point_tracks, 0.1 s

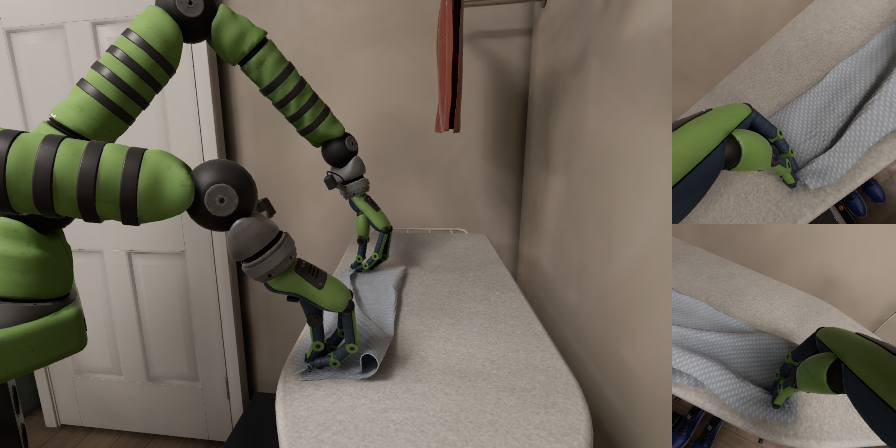R -28 173 565, -6 88 47, 99 11 -9, 0, tips 15 36 146, 23 46 144, 6 48 144. L 51 88 919, -23 92 31, -92 -31 25, 0, tips 15 -33 146, 23 -44 144, 6 -46 144. Camera 1195, -4 -97 -23
0: (317.4, 279.1, 0.508)
1: (306.6, 351.8, 0.566)
2: (321.4, 353.9, 0.564)
3: (0.015, 0.036, 0.146)
4: (0.023, 0.046, 0.144)
5: (0.006, 0.048, 0.144)
10: (372.5, 212.1, 0.883)
11: (354.1, 262.2, 0.922)
12: (362.7, 265.3, 0.917)
13: (0.015, -0.033, 0.146)
14: (0.023, -0.044, 0.144)
15: (0.006, -0.046, 0.144)

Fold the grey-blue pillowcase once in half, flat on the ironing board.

0: (316.9, 277.7, 0.508)
1: (289.8, 348.2, 0.567)
2: (337.7, 355.2, 0.561)
3: (0.015, 0.007, 0.146)
4: (0.024, 0.077, 0.145)
5: (0.006, 0.074, 0.144)
10: (372.0, 211.7, 0.882)
11: (344.8, 258.8, 0.927)
12: (372.4, 268.3, 0.911)
13: (0.015, -0.005, 0.145)
14: (0.024, -0.070, 0.144)
15: (0.006, -0.076, 0.144)
